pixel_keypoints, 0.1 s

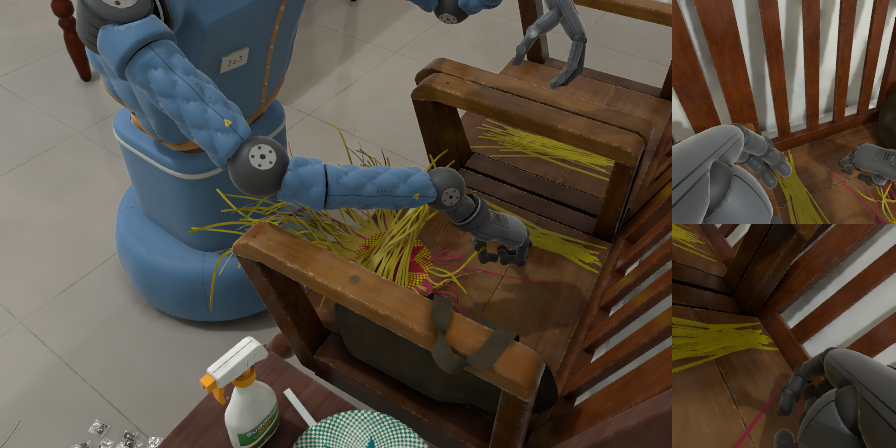R 307 68 1064, 14 75 65, 99 -8 -13, 3, tips 17 33 108, 25 60 109, 6 44 75, -13 40 67. L 364 -278 1037, -47 79 39, -79 -58 21, 60, tips 17 -9 124, 27 -85 125, 6 -85 125, -16 -85 121. Camera 859, 0 -71 -71

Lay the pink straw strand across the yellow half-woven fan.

R671477490663549494676550491t500500500i500500500m500500499r500500500 L742176500682253500718285501t500500500i500500500m500500500r500500500
